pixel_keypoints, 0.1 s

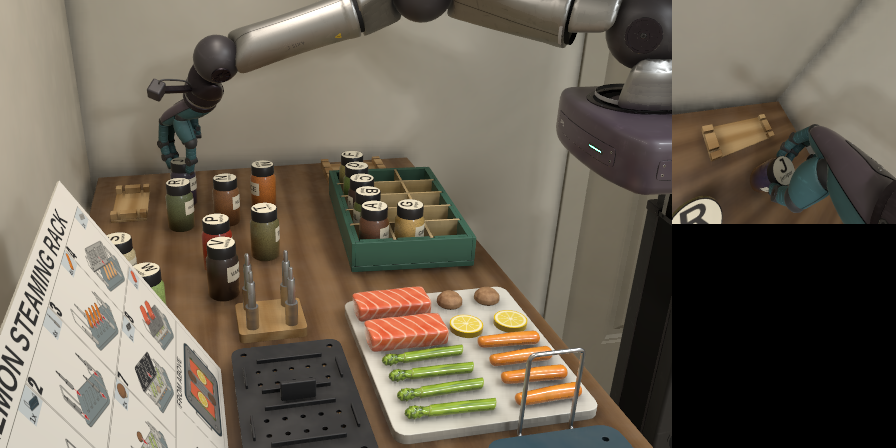R -284 -111 1333, 0 91 42, -70 -30 65, 34, tips 15 21 124, 24 70 125, 6 71 125, -10 40 63, -21 39 57. Base. Camera 1408, 1 -90 -43

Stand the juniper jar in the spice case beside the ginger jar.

R339296492352396496339389489t501514497i499494499m500492498r500500498l501501498
